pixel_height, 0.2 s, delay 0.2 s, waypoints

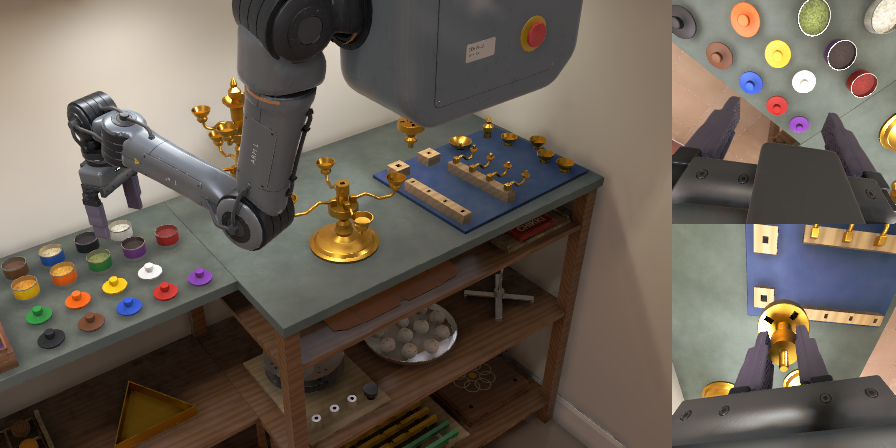R 147 694 1501, 0 100 1, 79 1 -61, 28. L -435 729 1133, 0 100 0, 36 0 93, 94. Base. Camera 898, -2 56 83, 100 3 0

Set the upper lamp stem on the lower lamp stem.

R390110237500455500472 L118215170500501501500 B500500500
